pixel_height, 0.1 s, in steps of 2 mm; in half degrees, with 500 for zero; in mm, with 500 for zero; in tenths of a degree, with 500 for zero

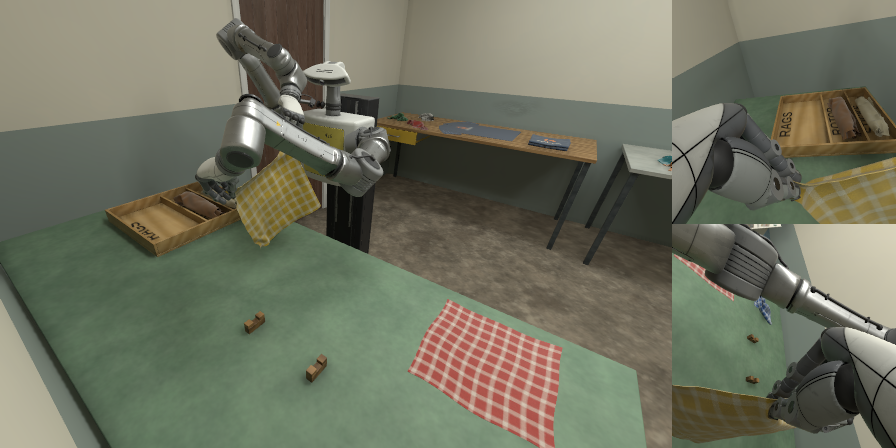R -142 251 898, -32 90 -29, 41 -14 -90, 0, tips 18 48 134, 26 57 137, 5 50 134, -12 52 131. L -267 324 713, 3 89 45, 96 10 -27, 0, tips 17 -43 136, 25 -54 136, 7 -50 135, -11 -51 131. Base. Camera 1410, 1 50 87, 100 -3 0

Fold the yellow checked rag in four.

R290148577501496503500t504530485i494477489m501493496 L230189548489506506500t505464483i495520491m499507496r500499500 B500500500
